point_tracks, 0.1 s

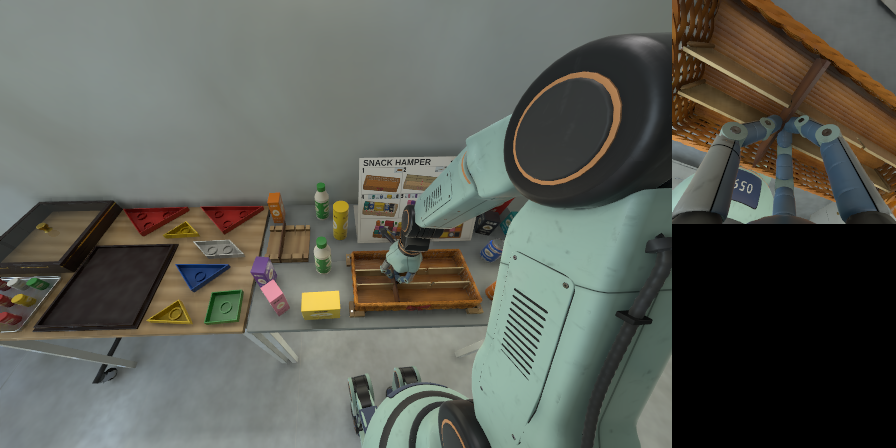R 181 156 686, -3 64 77, 100 -1 5, 0, tips 0 -11 146, 6 4 146, -6 4 146. Base. Camera 1490, 0 -63 -78
0: (404.9, 252.8, 0.594)
1: (391.0, 274.0, 0.685)
2: (397.5, 273.9, 0.686)
3: (0.000, -0.011, 0.146)
4: (0.006, 0.004, 0.146)
5: (-0.006, 0.004, 0.146)
base: (0.000, 0.000, 0.000)

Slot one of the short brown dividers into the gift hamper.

0: (404.4, 254.1, 0.598)
1: (390.7, 274.8, 0.690)
2: (397.1, 274.7, 0.691)
3: (0.000, 0.003, 0.139)
4: (-0.009, -0.005, 0.136)
5: (0.009, -0.005, 0.136)
